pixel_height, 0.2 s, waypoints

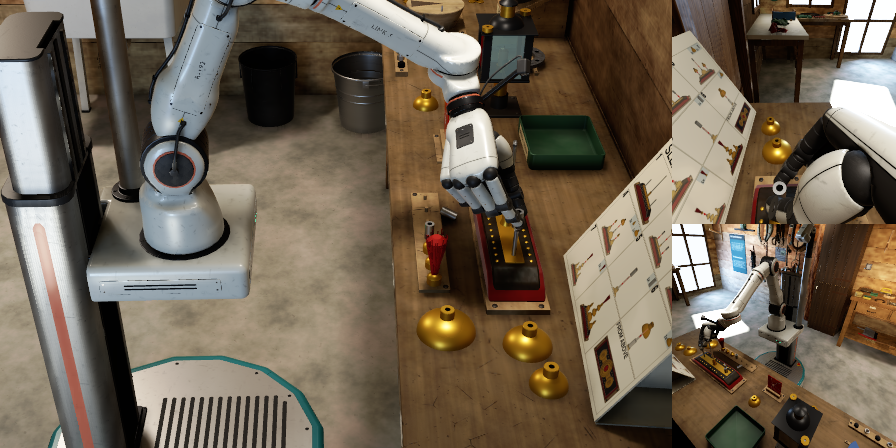R 303 897 1332, 51 84 -16, -34 3 -94, 3, tips 22 47 176, 23 80 178, 9 64 89, -14 61 79, -31 59 72. Base. Camera 1040, -1 57 82, 100 1 0

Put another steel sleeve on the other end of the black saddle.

R515215139500500500497t502514496i502486495m500499500r500500500l501500500 B500500500
